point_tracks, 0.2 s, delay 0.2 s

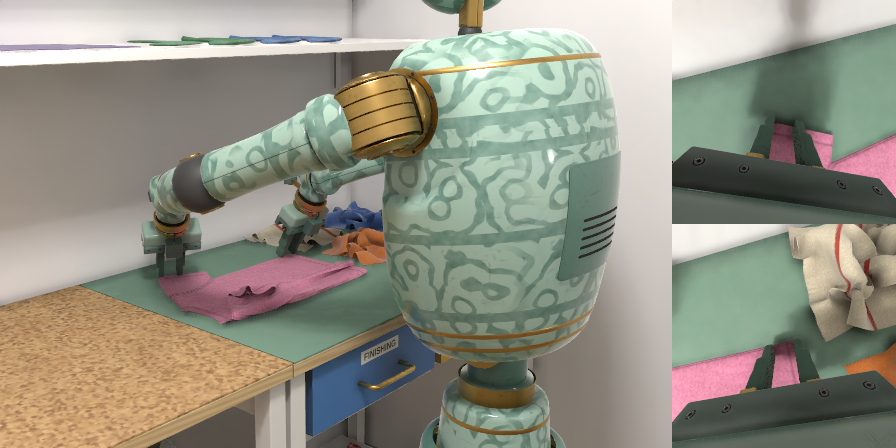R -109 56 1801, -38 76 53, 65 -19 74, 27. L -340 93 1658, -16 73 67, 94 -8 32, 26. Base. Camera 1312, 0 -97 -24
0: (305.6, 206.6, 1.738)
1: (278.8, 250.5, 1.784)
2: (293.5, 246.0, 1.819)
10: (170.7, 225.8, 1.578)
11: (180.4, 267.1, 1.665)
12: (157.7, 269.3, 1.651)
base: (0.000, 0.000, 0.000)

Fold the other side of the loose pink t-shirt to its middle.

0: (305.6, 206.8, 1.738)
1: (278.8, 250.7, 1.783)
2: (293.5, 246.2, 1.818)
10: (170.3, 225.8, 1.579)
11: (180.9, 267.1, 1.666)
12: (157.3, 269.5, 1.651)
